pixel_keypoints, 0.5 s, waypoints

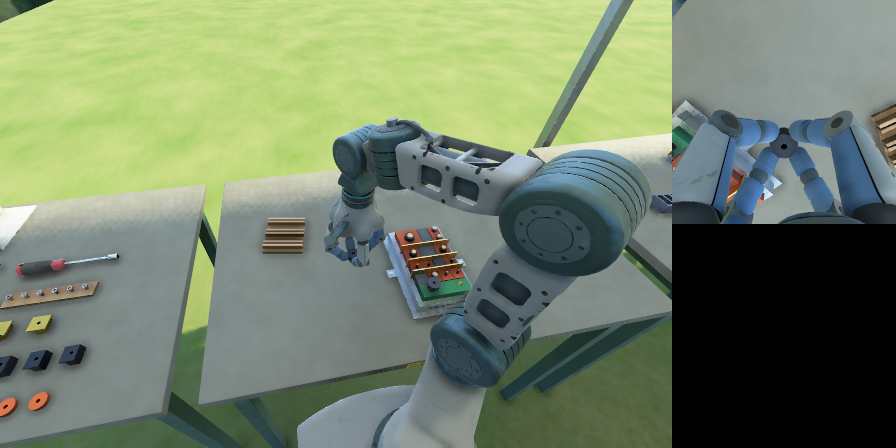R 39 64 672, -1 70 72, -26 -69 67, 22, tips 0 -20 156, 21 0 157, 0 21 156, -21 0 156. Base. Camera 650, 0 -70 -71

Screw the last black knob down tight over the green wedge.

R596495478589557491578547469t500509496i484500492m500485493r515500493 B500500500
